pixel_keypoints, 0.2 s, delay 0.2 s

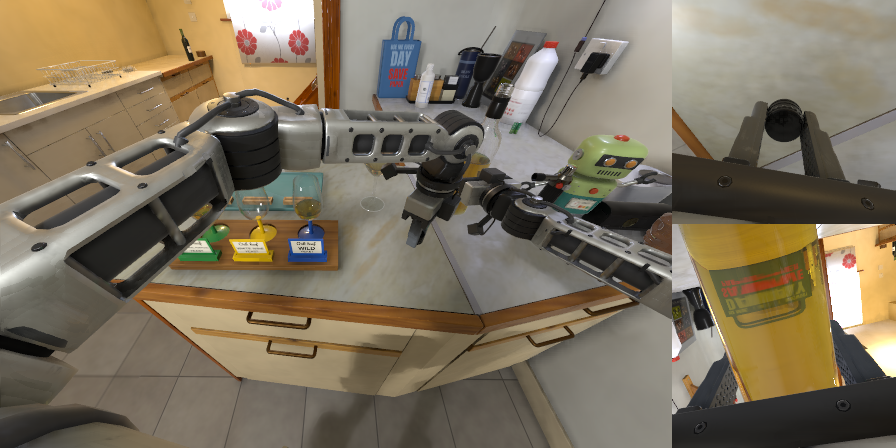R 325 -131 575, -10 -58 81, -99 7 -7, 73. L 170 24 471, 0 72 69, 66 -52 54, 31. Base. Head 12 44. Camera 406, 0 -72 -69

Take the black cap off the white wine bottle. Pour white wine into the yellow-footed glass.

R659444414637410435606410420 L599401247582488297573508293 B500500500
